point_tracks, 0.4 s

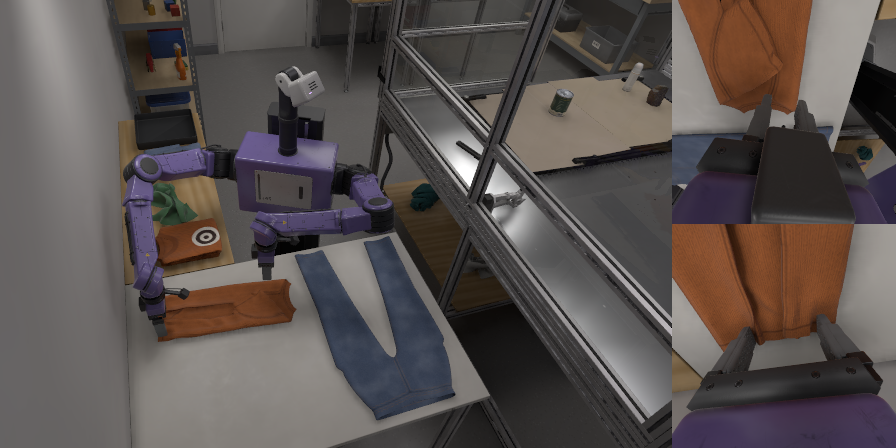R -545 300 1507, -7 70 71, 27 69 -67, 87. L -224 154 1571, -8 71 70, -6 -71 71, 35. Base. Camera 1329, 7 -71 -70
0: (153.4, 296.0, 1.423)
1: (160.2, 305.1, 1.543)
2: (161.3, 333.3, 1.472)
10: (265.3, 245.2, 1.487)
11: (266.6, 263.6, 1.591)
12: (266.0, 276.7, 1.552)
base: (0.000, 0.000, 0.000)

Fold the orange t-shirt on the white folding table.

0: (153.4, 301.1, 1.412)
1: (159.5, 309.7, 1.532)
2: (162.2, 339.0, 1.460)
10: (265.3, 245.3, 1.487)
11: (266.5, 263.7, 1.591)
12: (265.9, 276.8, 1.552)
